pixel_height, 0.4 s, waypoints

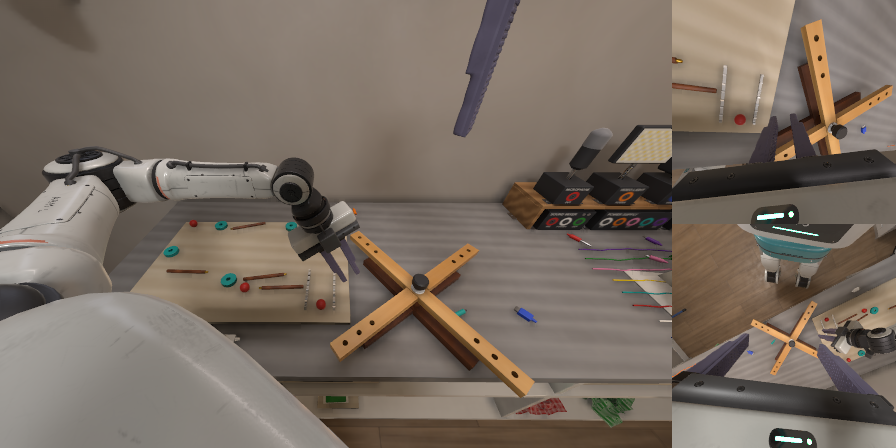R 170 55 165, 0 100 0, -81 0 58, 128. L 29 422 328, 38 93 2, 86 -35 37, 24. Base. Head 36 40. Camera 529, 0 64 76, 100 0 0

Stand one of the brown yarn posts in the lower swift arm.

R570134474500500500500 L321271095479455483500 B500500500
